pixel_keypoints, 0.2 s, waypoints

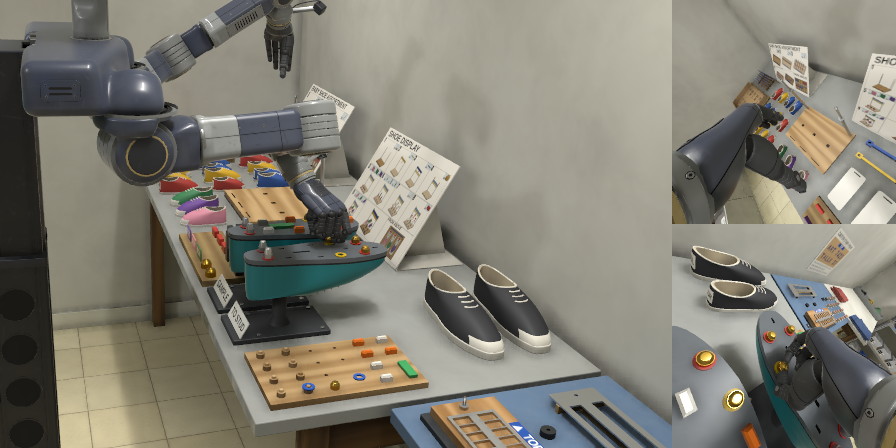R -15 42 1678, -1 95 31, 81 19 -55, 5, tips 17 33 106, 19 60 108, 7 45 63, -10 43 56, -22 42 51. L -134 -399 2075, -6 94 33, -1 33 -94, 96, tips 15 12 123, 21 -106 124, 4 -106 125, -13 -107 122, -28 -104 102. Base. Camera 753, 6 -94 -33

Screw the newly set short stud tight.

R493445501489526499496529501t502506497i501495497m500500500r500500500l501499501 L450199501446275500450265500 B500500500
